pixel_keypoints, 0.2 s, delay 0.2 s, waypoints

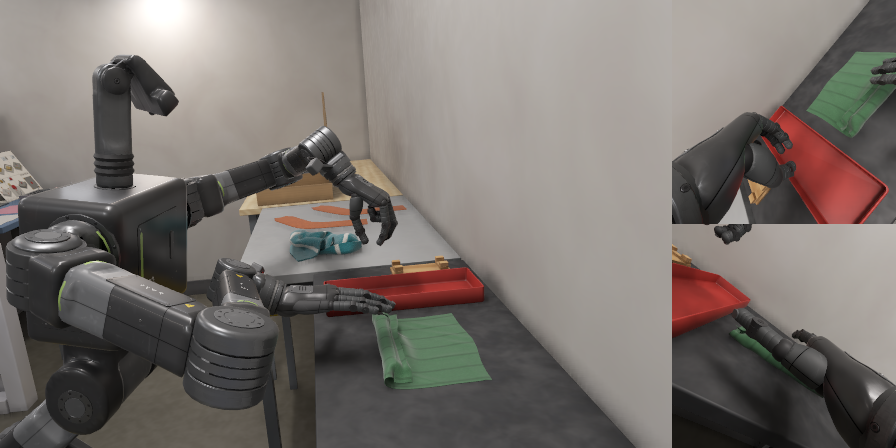R 17 198 962, 55 81 21, 84 -54 -10, 73, tips 115 52 56, 26 135 105, 5 145 109, -17 139 104, -40 123 85. L 78 30 1151, 8 97 23, -96 1 29, 18, tips 15 -30 124, 24 -63 125, 7 -63 125, -10 -41 66, -22 -39 60. Base. Camera 1269, -9 -97 -24

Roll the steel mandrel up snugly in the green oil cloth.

R477629514488731515541683512t507477488i500500500r500501499l500500500 L532436500526520501546520500t500501500i500500500m500500500r500500500l501500498 B500500500
